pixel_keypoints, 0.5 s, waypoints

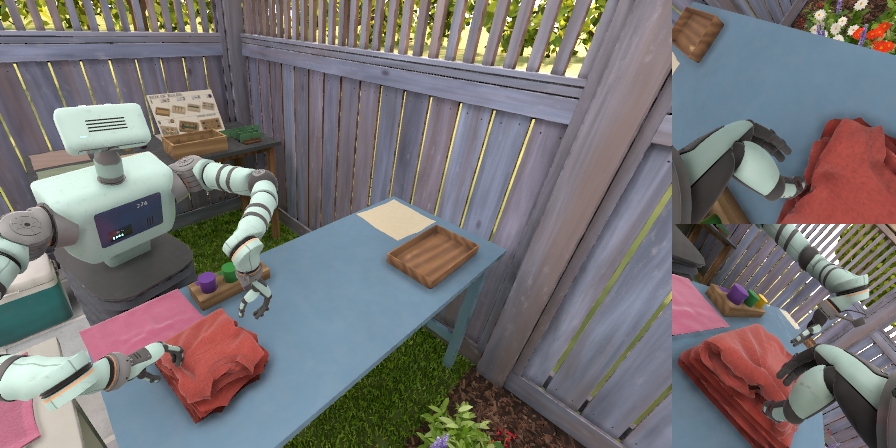R -370 316 723, 12 71 70, 61 -61 51, 31, tips 13 17 104, 18 61 105, 4 61 105. L -224 234 863, -47 86 19, -69 -22 -69, 32, tips 13 -17 104, 18 -61 105, 4 -62 105. Base. Camera 775, 4 -85 -53

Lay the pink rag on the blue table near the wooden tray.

R274633460292695455314675448t500499500i500500500m500501500 L421538457398591500421595485t501501501i500500500m500500500 B500500500
